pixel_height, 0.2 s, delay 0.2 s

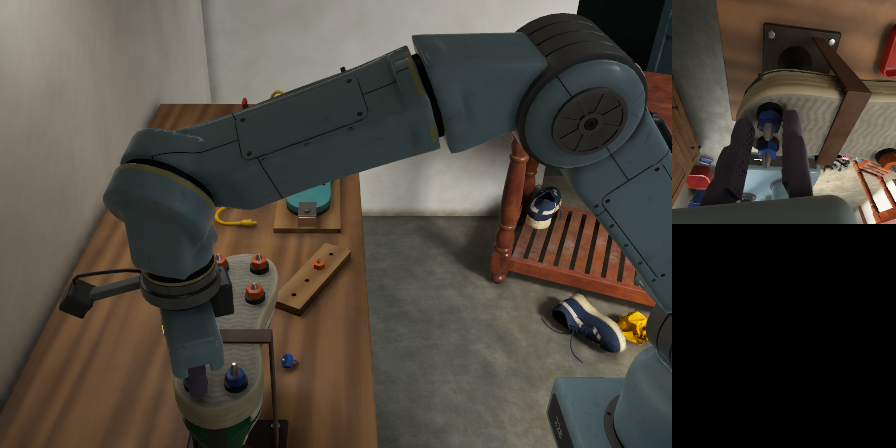R -136 473 476, -1 100 1, -33 -1 94, 26. Camera 681, 0 55 83, 100 -1 0

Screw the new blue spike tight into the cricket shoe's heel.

R181364206500397499500
